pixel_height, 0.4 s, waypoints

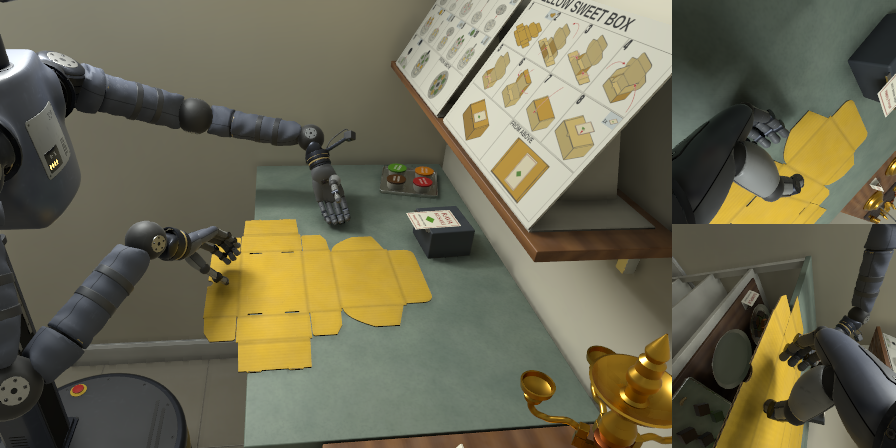R -215 687 899, 66 74 8, -5 -5 100, 55, tips 15 12 124, 21 82 126, 4 82 125, -12 82 122, -27 84 109. L 39 653 1119, 21 13 -97, -31 -93 -19, 52, tips 15 -14 124, 21 -80 125, 4 -81 125, -12 -81 122, -28 -83 109. Base. Camera 717, 2 53 85, 100 -4 0

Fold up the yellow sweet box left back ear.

R226281004500499500501t500500500i500500500m500500500r500500500 L340208064500500500500t500500500i500500500m500501500r500500500l500499500
